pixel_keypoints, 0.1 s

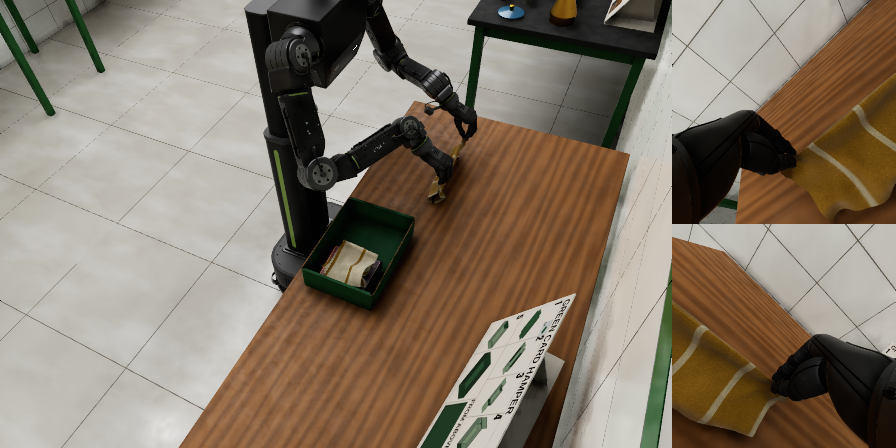R 325 -140 1658, 21 70 68, 86 20 -47, 0, tips 13 31 105, 17 41 105, 3 39 106, -11 38 102, -23 40 92. L 419 -282 1775, 21 70 68, -86 -20 47, 0, tips 12 -33 105, 18 -43 106, 4 -42 106, -10 -38 102, -23 -40 92. Base. Camera 2075, -7 -66 -75

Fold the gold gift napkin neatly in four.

R613391499609435502615438503t501514495i499493498m501496497r500500500 L635330500631375502637377503t502486495i499508498m500505498r500500500l500500500 B500500500
